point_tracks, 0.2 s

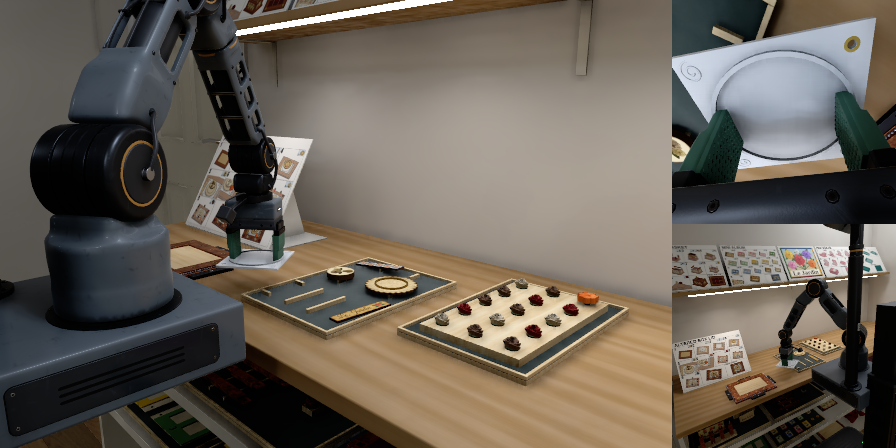R -155 54 1074, 1 97 22, -98 -4 19, 77. Base. Camera 1165, -1 -97 -22
0: (253.1, 189.9, 1.047)
1: (279.4, 251.9, 1.065)
2: (232.1, 249.5, 1.084)
base: (0.000, 0.000, 0.000)

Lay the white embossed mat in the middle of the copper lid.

0: (240.4, 187.8, 1.075)
1: (267.4, 247.4, 1.100)
2: (217.8, 246.8, 1.104)
